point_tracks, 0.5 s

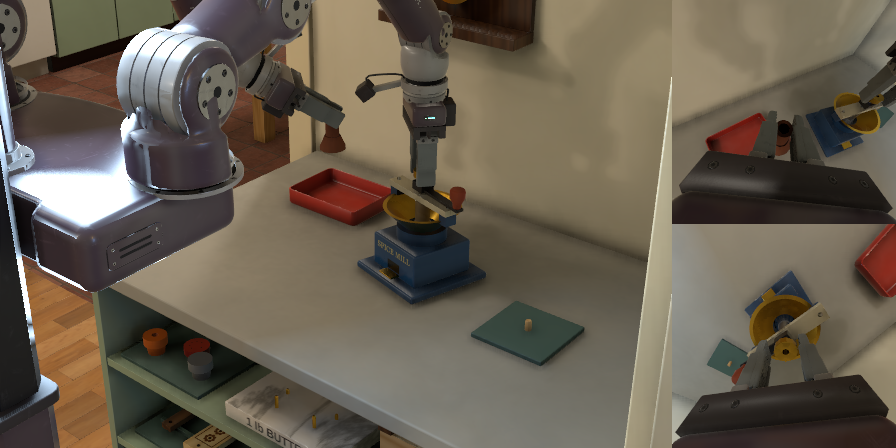R 133 -81 1721, 2 89 46, -12 -46 88, 40. L -4 -182 1869, 84 42 34, 13 45 -88, 22. Base. Camera 896, -2 -89 -46
0: (423.1, 97.2, 1.666)
1: (425.5, 178.7, 1.695)
2: (418.2, 162.4, 1.748)
10: (270.9, 80.5, 1.829)
11: (334.4, 118.6, 1.851)
12: (331.3, 109.4, 1.888)
base: (0.000, 0.000, 0.000)

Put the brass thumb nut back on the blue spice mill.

0: (423.5, 97.1, 1.666)
1: (440.7, 173.5, 1.711)
2: (403.6, 167.7, 1.732)
10: (270.9, 80.2, 1.829)
11: (333.5, 116.0, 1.860)
12: (332.0, 111.3, 1.878)
